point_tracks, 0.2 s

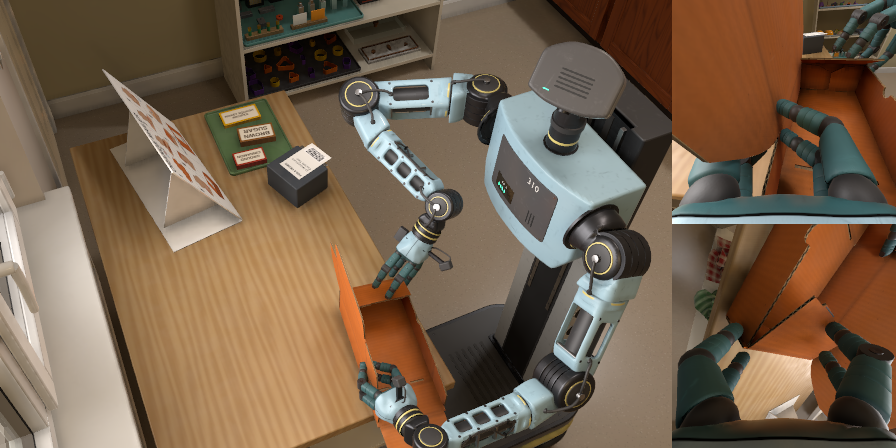R 126 132 1688, -48 78 39, -43 18 -88, 85, tips 19 -50 131, 19 51 131, -19 49 131, -19 -49 131. L 72 305 1552, -47 -51 72, 88 -31 35, 0, tips 19 -1 127, 19 -13 130, -19 -10 132, -19 2 128. Base. Camera 1477, 1 -63 -77
0: (418.6, 240.3, 1.641)
1: (399.1, 275.8, 1.735)
2: (382.1, 287.4, 1.642)
3: (0.019, -0.050, 0.131)
4: (0.019, 0.051, 0.131)
5: (-0.019, 0.049, 0.131)
6: (-0.019, -0.049, 0.131)
10: (400.4, 409.7, 1.466)
11: (373.7, 367.9, 1.556)
12: (365.4, 371.6, 1.549)
13: (0.019, -0.001, 0.127)
14: (0.019, -0.013, 0.130)
15: (-0.019, -0.010, 0.132)
16: (-0.019, 0.002, 0.128)
base: (0.000, 0.000, 0.000)

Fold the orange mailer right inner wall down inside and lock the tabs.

0: (417.7, 241.0, 1.641)
1: (397.1, 277.2, 1.728)
2: (382.5, 287.3, 1.648)
3: (0.019, -0.047, 0.132)
4: (0.019, 0.049, 0.131)
5: (-0.019, 0.050, 0.131)
10: (400.2, 411.6, 1.471)
11: (373.9, 370.4, 1.562)
12: (365.6, 374.1, 1.556)
13: (0.018, -0.015, 0.118)
14: (0.019, 0.017, 0.111)
15: (-0.019, 0.025, 0.108)
16: (-0.019, -0.022, 0.111)
